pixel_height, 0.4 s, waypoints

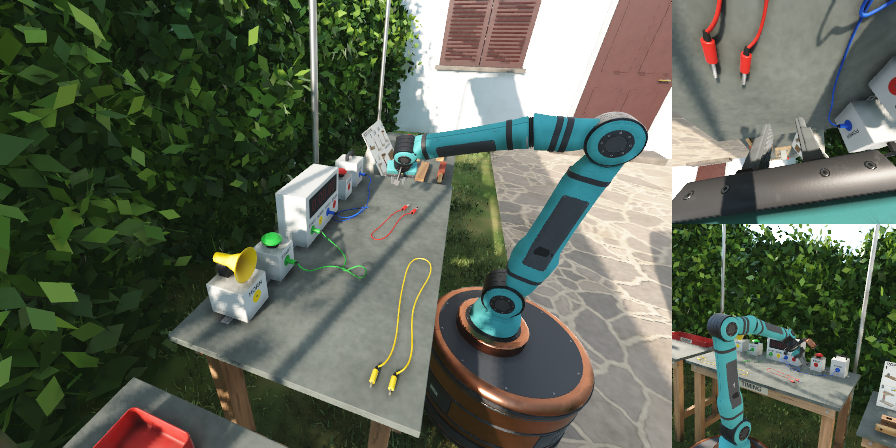R 268 507 1202, 7 79 61, -99 0 12, 32. Camera 618, 1 51 86, 100 -1 0

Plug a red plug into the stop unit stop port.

R412196082504557498500
